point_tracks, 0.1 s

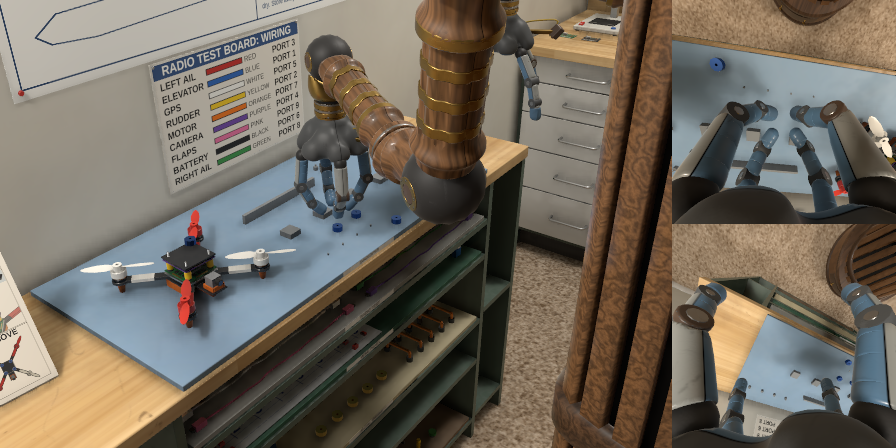R 343 -269 1546, 4 87 49, -83 30 -47, 195, tips 0 -110 179, 109 0 179, 0 109 179, -109 0 179. L -3 -39 1389, 4 87 49, 24 47 -85, 32, tips 0 26 179, 26 0 179, 0 -26 179, -25 0 179. Base. Camera 1598, -3 -87 -49
0: (499.7, 41.3, 1.487)
1: (531.0, 86.6, 1.597)
2: (457.5, 108.4, 1.495)
3: (0.000, -0.110, 0.179)
4: (0.109, 0.000, 0.179)
5: (0.000, 0.109, 0.179)
6: (-0.109, 0.000, 0.179)
10: (331.3, 144.6, 1.330)
11: (337.0, 208.6, 1.367)
12: (330.4, 196.7, 1.410)
13: (0.000, 0.026, 0.179)
14: (0.026, 0.000, 0.179)
15: (0.000, -0.026, 0.179)
16: (-0.025, 0.000, 0.179)
base: (0.000, 0.000, 0.000)

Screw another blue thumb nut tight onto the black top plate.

0: (499.8, 41.3, 1.487)
1: (531.1, 86.7, 1.596)
2: (457.6, 108.4, 1.495)
10: (349.1, 143.1, 1.344)
11: (358.6, 205.2, 1.385)
12: (343.2, 195.3, 1.423)
13: (0.000, 0.025, 0.178)
15: (-0.001, -0.026, 0.179)
